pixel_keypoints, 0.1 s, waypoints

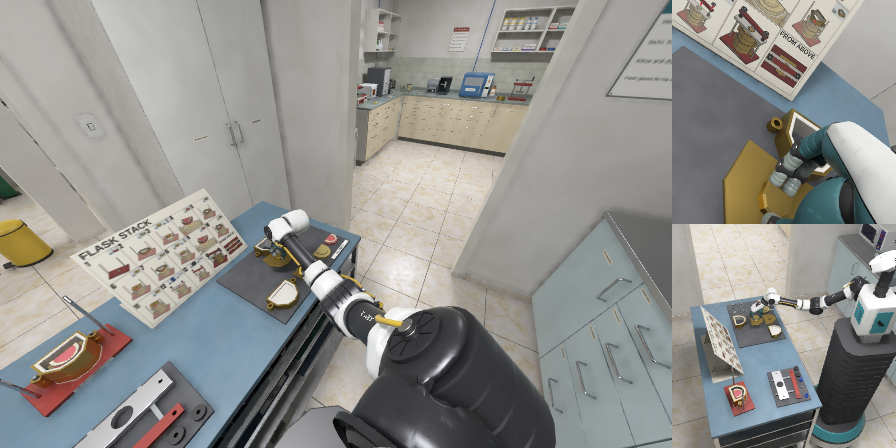R -220 118 865, 0 78 62, -81 -36 46, 21, tips 15 27 124, 23 63 125, 6 63 126, -10 43 56, -22 42 51. Base. Head -51 38. Camera 1558, 0 -79 -62

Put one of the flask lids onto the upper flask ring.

R422515419431555428428550425t502522493i499489496m499489496r500500500l500500500 B500500500 E502500
